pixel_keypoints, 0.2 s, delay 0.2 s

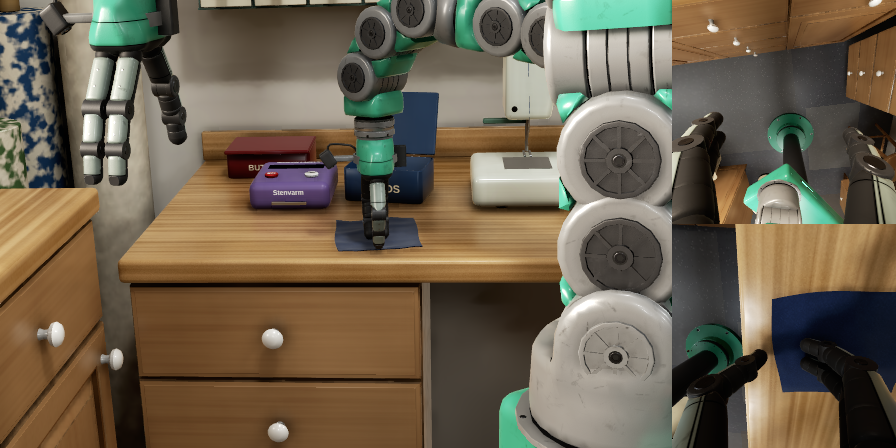R 63 13 1633, 4 97 25, -2 -25 97, 36, tips 0 -27 146, 12 26 147, -12 26 147. L -174 -70 973, 4 95 30, 27 -30 92, 126, tips 0 75 145, 12 -74 147, -12 -74 147. Camera 530, -4 -95 -30

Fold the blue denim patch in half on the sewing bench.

R538402501541524501539510501t500500500i500500500m500500500 L295184500
